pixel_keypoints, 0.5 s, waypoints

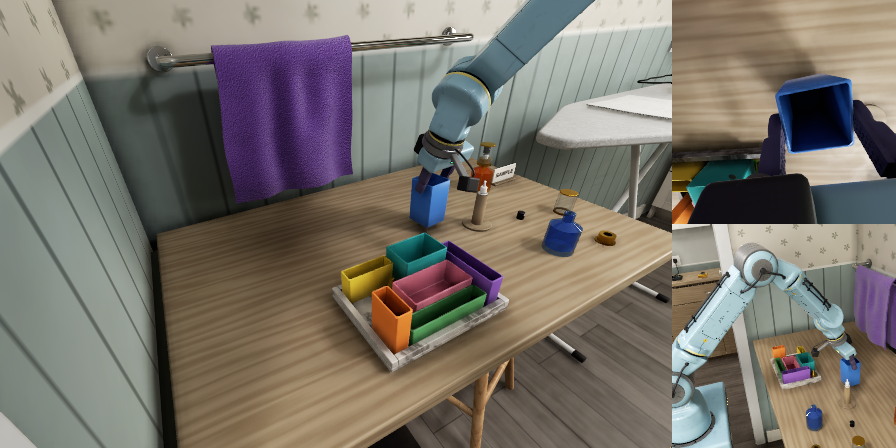R 171 -75 653, -15 66 74, 83 -32 45, 53. Base. Camera 385, -4 -85 -52

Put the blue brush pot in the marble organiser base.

R597317296556423326583409328 B500500500
